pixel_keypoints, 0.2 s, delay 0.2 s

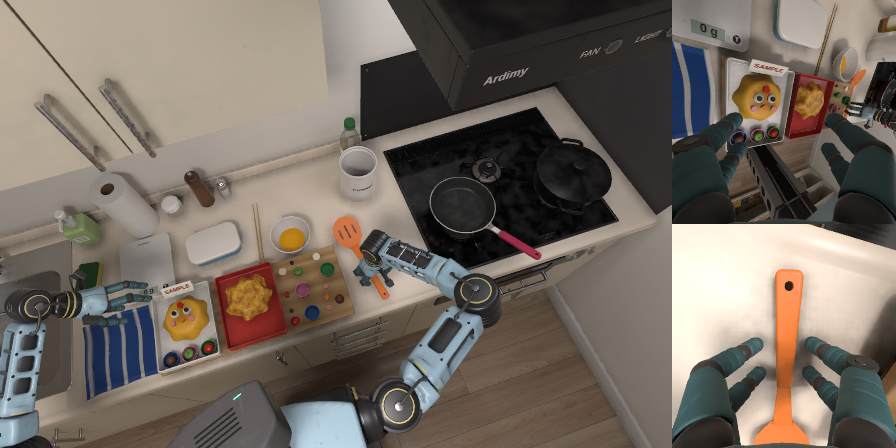R 117 157 1254, 5 45 89, -86 48 -19, 42, tips 18 -29 131, 19 29 131, -19 29 131, -19 -29 131. L -509 199 995, 52 15 84, 72 -61 -33, 86, tips 19 51 131, 19 -51 131, -19 -51 131, -19 51 131. Base. Camera 2061, -5 -45 -89

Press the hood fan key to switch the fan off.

R538542462544558465530571466t500500500i500500500m500500500r500499500 L247618500310599499285635501t500500500i500499500m500500500r500500500 B500500500
